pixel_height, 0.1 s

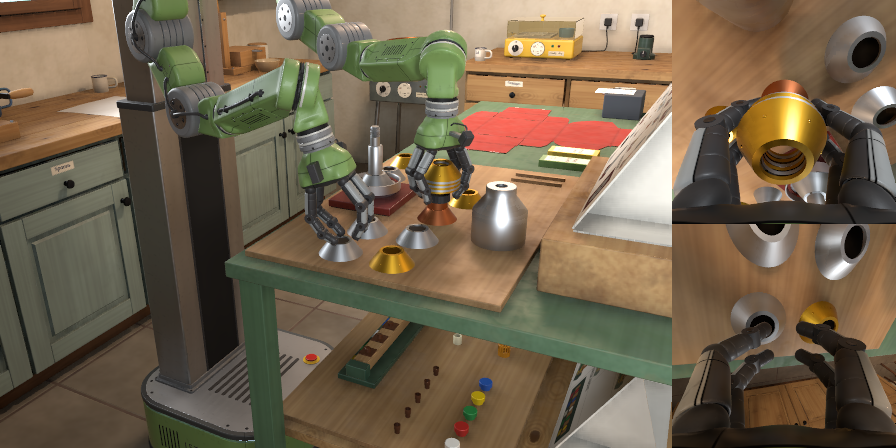R 7 420 1001, 29 95 -10, 90 -31 -32, 26, tips 18 -21 146, 18 21 147, -18 21 146, -18 -21 147. L 186 414 1167, 0 100 0, -91 0 -41, 47, tips 19 35 146, 18 -27 146, -18 -27 146, -18 27 146. Base. Camera 481, -1 38 93, 100 3 0

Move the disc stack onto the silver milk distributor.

R346230061500500500501i500500500m500499500r500500500 L434174100500500500485t500498500i500503500m500502500r500497499 B500500500
